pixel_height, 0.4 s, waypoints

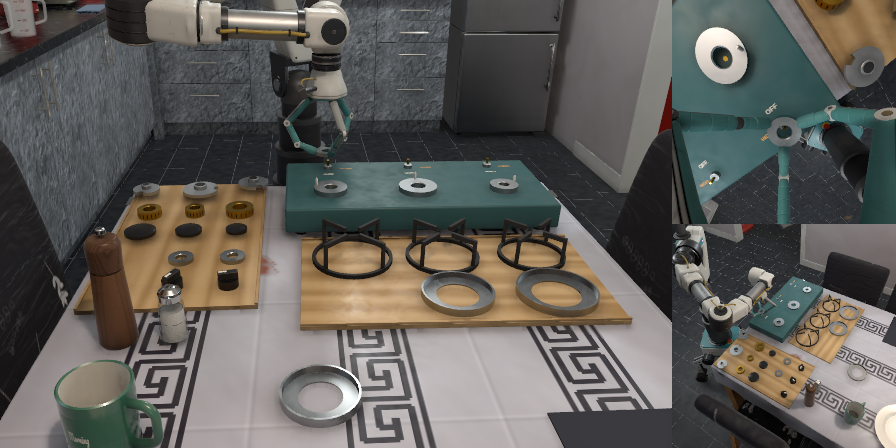R -19 474 1275, -1 100 0, -40 0 92, 37, tips 0 -25 167, 22 12 167, -22 13 167. Base. Camera 549, 0 44 90, 100 -1 0

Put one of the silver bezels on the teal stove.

R327163071501499499485t500504499i494497498m506497498 B500500500
